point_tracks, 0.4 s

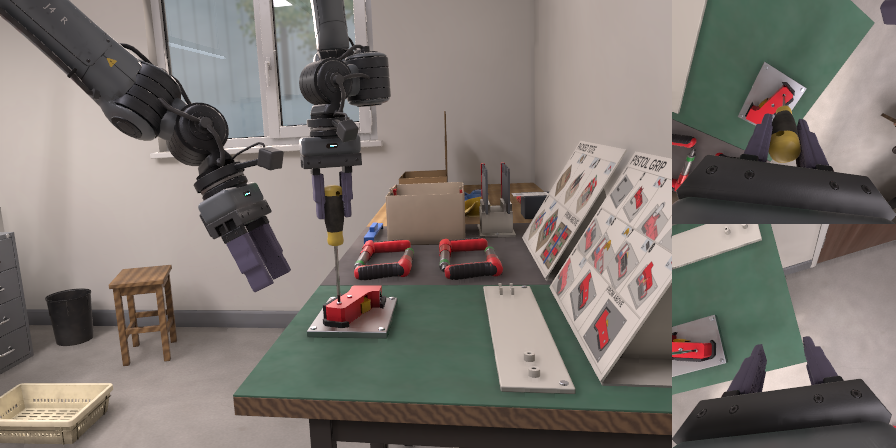R -89 67 772, 46 89 3, -28 18 -94, 52. L -4 -23 960, 6 98 17, -99 9 -14, 33. Base. Camera 350, -6 -98 -17
0: (227.0, 193.0, 0.768)
1: (278.6, 265.8, 0.806)
2: (257.5, 279.9, 0.738)
10: (328.2, 136.6, 0.939)
11: (316.8, 210.5, 0.956)
12: (348.4, 207.9, 0.964)
base: (0.000, 0.000, 0.000)

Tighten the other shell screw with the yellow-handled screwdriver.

0: (227.1, 192.8, 0.768)
1: (278.6, 265.7, 0.806)
2: (257.3, 279.8, 0.738)
10: (327.6, 133.7, 0.937)
11: (327.8, 207.4, 0.952)
12: (337.1, 205.6, 0.965)
